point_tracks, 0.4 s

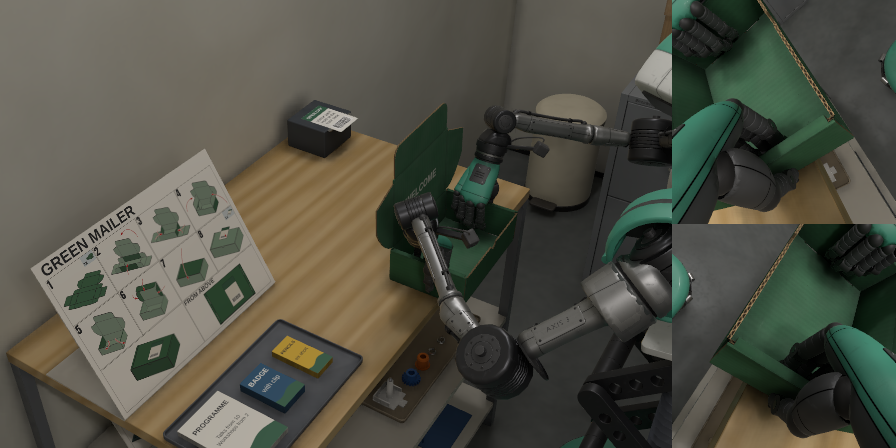R 310 -7 1880, 11 69 72, -55 64 -54, 4, tips 16 39 123, 22 57 124, 4 58 125, -12 60 121, -27 63 109. L 185 117 1713, -11 88 46, -50 35 -79, 4, tips 15 -40 123, 21 -59 125, 4 -60 124, -12 -61 121, -27 -60 109. Base. Camera 1954, -1 -80 -60
0: (481.7, 178.9, 1.794)
1: (483.7, 216.2, 1.887)
2: (478.4, 223.5, 1.874)
3: (0.016, 0.039, 0.123)
4: (0.022, 0.057, 0.124)
5: (0.004, 0.058, 0.125)
6: (-0.012, 0.060, 0.121)
7: (-0.027, 0.063, 0.109)
10: (440.4, 229.1, 1.658)
11: (427.7, 286.1, 1.704)
12: (433.0, 281.0, 1.723)
13: (0.015, -0.040, 0.123)
14: (0.021, -0.059, 0.125)
15: (0.004, -0.060, 0.124)
16: (-0.012, -0.061, 0.121)
17: (-0.027, -0.060, 0.109)
base: (0.000, 0.000, 0.000)

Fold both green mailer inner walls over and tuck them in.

0: (473.0, 168.5, 1.798)
1: (473.3, 209.5, 1.885)
2: (468.9, 215.1, 1.873)
3: (0.018, 0.063, 0.111)
4: (0.020, 0.042, 0.118)
5: (0.005, 0.048, 0.121)
6: (-0.012, 0.058, 0.120)
10: (425.7, 223.6, 1.651)
11: (416.4, 279.3, 1.705)
12: (420.9, 274.5, 1.720)
13: (0.019, -0.064, 0.111)
14: (0.020, -0.044, 0.119)
15: (0.004, -0.054, 0.121)
16: (-0.012, -0.057, 0.120)
